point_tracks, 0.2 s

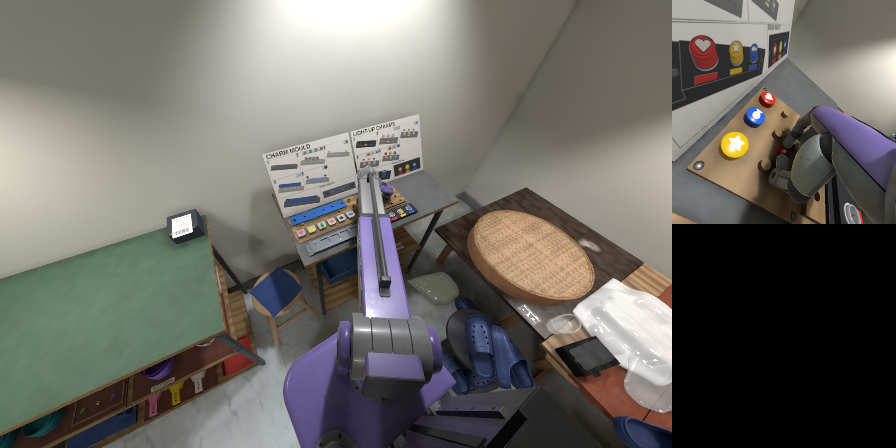R 234 -132 1158, 3 63 78, 92 -33 23, 0, tips 18 34 104, 18 61 104, 7 33 77, -8 29 70, -17 31 61. Base. Head -31 50. Camera 814, 0 -64 -77
0: (383.6, 179.4, 1.064)
1: (378.7, 198.1, 1.155)
2: (382.0, 196.9, 1.160)
3: (0.018, 0.034, 0.104)
4: (0.018, 0.061, 0.104)
5: (0.007, 0.033, 0.077)
6: (-0.008, 0.029, 0.070)
7: (-0.017, 0.031, 0.061)
base: (0.000, 0.000, 0.000)
head: (-0.549, 0.879)

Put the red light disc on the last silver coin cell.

0: (385.0, 177.1, 1.045)
1: (379.8, 196.2, 1.136)
2: (383.3, 195.0, 1.141)
3: (0.018, 0.035, 0.103)
4: (0.019, 0.058, 0.103)
6: (-0.008, 0.029, 0.068)
7: (-0.016, 0.031, 0.062)
head: (-0.549, 0.878)
